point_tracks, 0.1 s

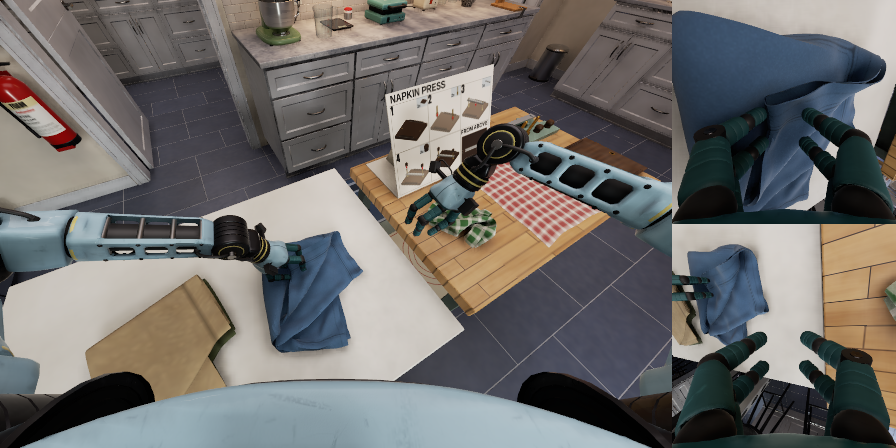R 204 3 539, -40 64 65, 85 0 52, 34, tips 18 -25 131, 19 25 131, -19 25 131, -19 -25 131. L -120 117 620, 39 41 83, 85 -50 -15, 35, tips 18 26 132, 19 -26 131, -19 -25 131, -19 25 131. Base. Head 0 54. Camera 622, 0 -58 -81
0: (458.2, 186.6, 0.461)
1: (412.6, 224.2, 0.525)
2: (427.4, 224.2, 0.553)
3: (0.018, -0.025, 0.131)
4: (0.019, 0.025, 0.131)
5: (-0.019, 0.025, 0.131)
6: (-0.019, -0.025, 0.131)
10: (263.2, 252.4, 0.521)
11: (299.9, 260.7, 0.616)
12: (283.3, 270.2, 0.624)
13: (0.018, 0.026, 0.132)
14: (0.019, -0.026, 0.131)
15: (-0.019, -0.025, 0.131)
16: (-0.019, 0.025, 0.131)
base: (0.000, 0.000, 0.000)
head: (0.000, 0.949)

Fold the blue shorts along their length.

10: (266.9, 251.0, 0.522)
11: (300.8, 261.1, 0.619)
12: (283.7, 270.2, 0.624)
15: (-0.019, -0.026, 0.131)
16: (-0.019, 0.026, 0.131)
head: (-0.002, 0.948)
